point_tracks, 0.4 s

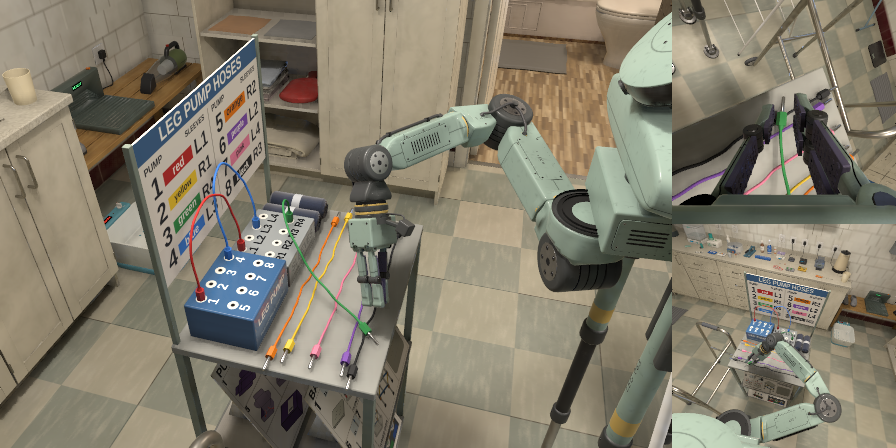R 79 134 1101, 8 100 5, -62 9 -78, 22. Camera 858, -1 -80 -60
0: (372.1, 230.7, 1.095)
1: (383.2, 292.3, 1.117)
2: (370.5, 296.4, 1.085)

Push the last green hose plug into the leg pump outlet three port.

0: (367.3, 244.5, 1.118)
1: (379.5, 305.6, 1.133)
2: (365.8, 309.1, 1.102)
